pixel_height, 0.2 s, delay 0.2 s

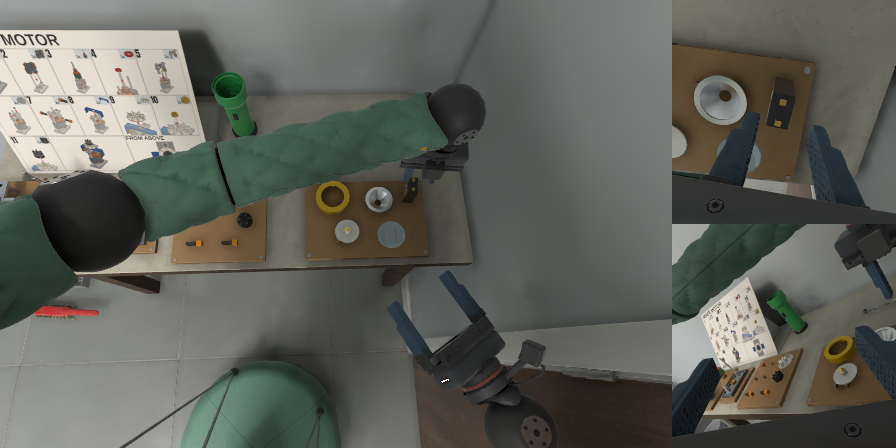R 144 553 72, -52 7 85, 78 43 45, 110. L 184 671 324, 0 100 0, 100 0 -6, 40. Camera 789, 2 95 31, 100 -2 0

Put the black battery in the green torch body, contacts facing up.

R423294236500500500500 L415181090
